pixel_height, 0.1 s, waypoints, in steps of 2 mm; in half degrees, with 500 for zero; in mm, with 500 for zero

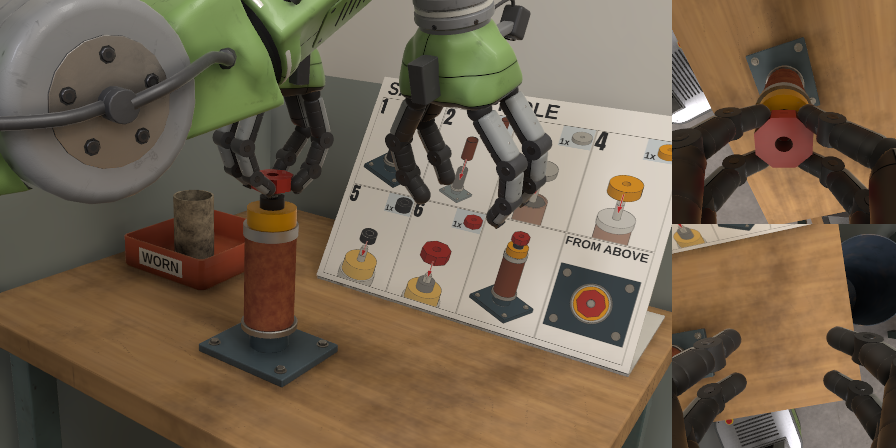R 124 175 616, 21 95 22, 72 0 -70, 60, tips 19 -38 147, 18 38 146, -18 38 146, -18 -38 146. L -55 207 738, -1 100 0, 81 1 59, 18, tips 19 17 145, 18 -17 145, -18 -17 145, -18 17 145. Camera 1268, 2 32 95, 100 -5 0

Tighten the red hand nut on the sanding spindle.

R468189547499500500501t500500500m500500500r500499500 L271176531500551499488t500501500i500499500m500499500r500501500
